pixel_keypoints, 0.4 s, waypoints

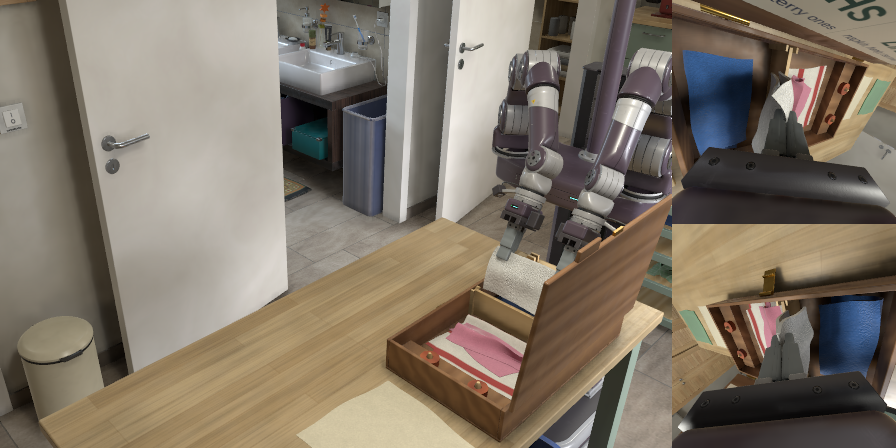R 385 70 1531, -37 93 10, 63 17 76, 5. L 483 119 1442, -38 92 9, -62 -18 -77, 5. Base. Camera 953, 0 -88 -47

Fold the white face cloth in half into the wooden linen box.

R686484504664556505668557502 L744519504720594505723595501 B500500500
